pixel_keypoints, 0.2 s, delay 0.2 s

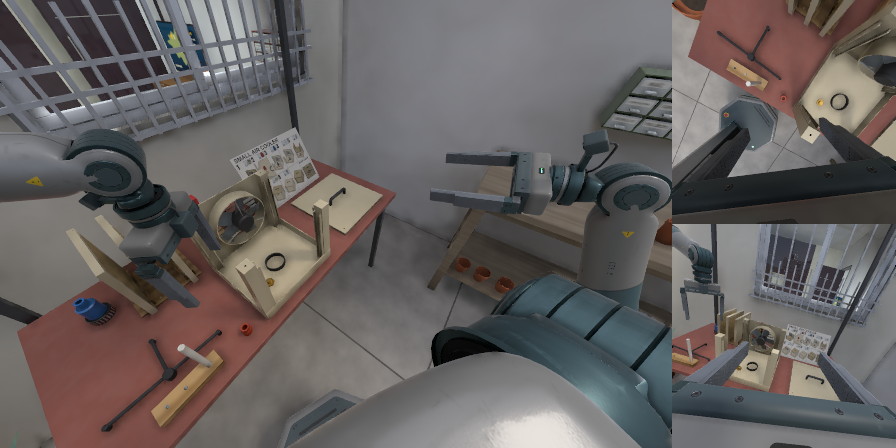R 233 -105 479, -84 -20 51, 49 -69 54, 128. L -283 101 478, 4 70 72, -5 -72 70, 128. Base. Camera 778, 0 -69 -72

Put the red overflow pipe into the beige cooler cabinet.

R676434499598457499614398499 L334513498375528499350620498 B500500500
